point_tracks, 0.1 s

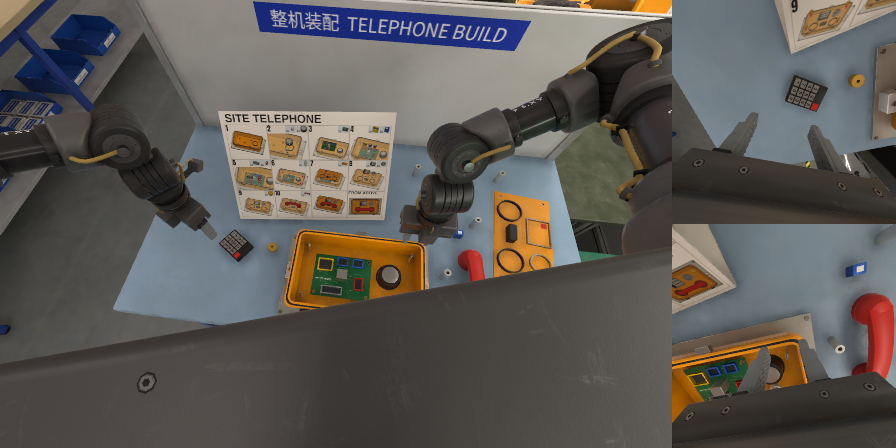R 195 37 707, -1 44 90, 99 12 -5, 40. L -327 4 699, 0 45 89, 82 51 -25, 70. Base. Camera 1558, 0 -45 -90
0: (430.1, 215.4, 0.599)
1: (402.9, 236.8, 0.708)
2: (427.7, 239.8, 0.705)
10: (174.1, 198.7, 0.591)
11: (212.3, 234.4, 0.687)
12: (185.9, 215.4, 0.710)
base: (0.000, 0.000, 0.000)

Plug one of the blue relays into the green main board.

0: (459.9, 204.8, 0.612)
1: (428.7, 227.3, 0.721)
2: (453.2, 230.2, 0.718)
10: (174.3, 198.6, 0.591)
11: (212.4, 234.3, 0.687)
12: (186.0, 215.3, 0.710)
